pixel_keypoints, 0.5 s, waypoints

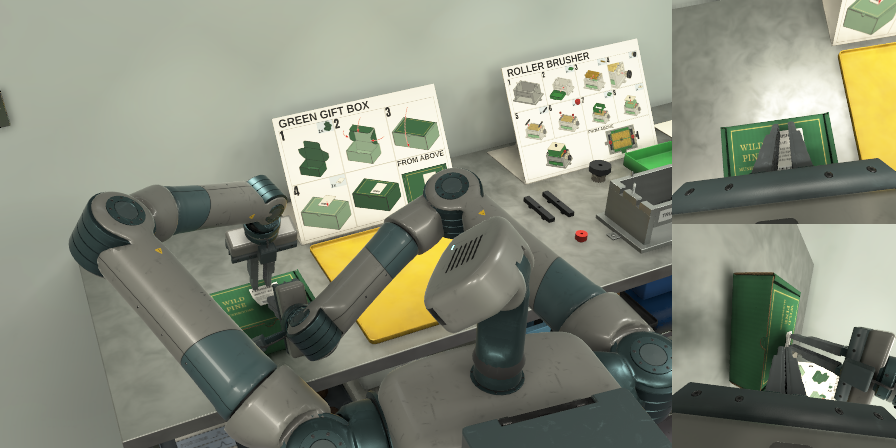R -118 152 1567, -32 -11 94, -19 -97 -17, 0. L -153 114 1643, -8 61 79, 93 -24 29, 16. Base. Camera 1947, -5 -83 -56

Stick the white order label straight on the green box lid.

R455636499441628500436604499 L425534501 B500500500
